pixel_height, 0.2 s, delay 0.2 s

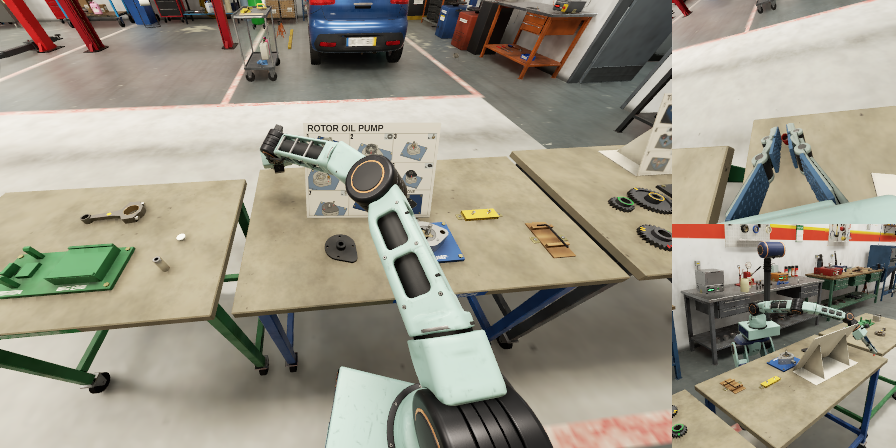R -226 537 789, -22 69 69, 96 2 28, 12. Base. Head 12 48. Camera 601, 0 74 67, 100 0 0

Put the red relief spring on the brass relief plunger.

R276164116499501499497 B500500500 E499500
